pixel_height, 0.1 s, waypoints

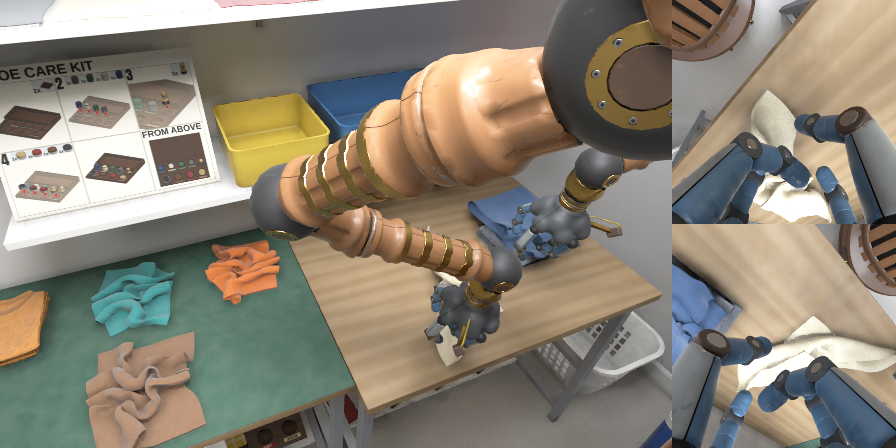R 492 721 774, -7 98 20, -94 0 -34, 45, tips 0 -32 179, -21 0 142, 0 33 179, -72 0 179. L 273 833 612, -9 97 21, -94 -1 -34, 40, tips 0 30 179, -21 0 142, 0 -30 179, -72 0 179. Base. Camera 920, 0 64 77, 100 -1 0

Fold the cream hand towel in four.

R535251196501500500501i500500501m500500500r500500500 L457342050500500499501i500500500m500500500r500500500 B500500500
